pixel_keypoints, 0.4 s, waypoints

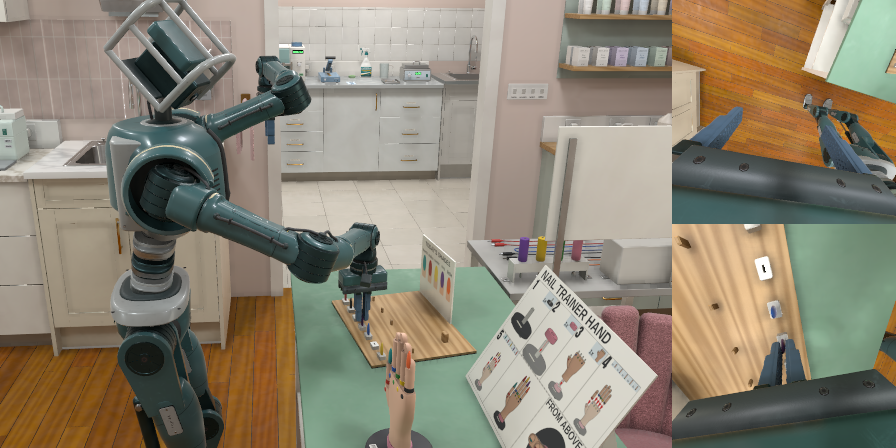R 64 225 1630, -1 94 34, -96 8 -26, 7. L -202 -269 2021, -1 94 34, 16 33 -93, 110. Base. Camera 801, 1 -94 -33

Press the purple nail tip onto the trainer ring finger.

R526568500529633499520635501 L433309500 B500500500
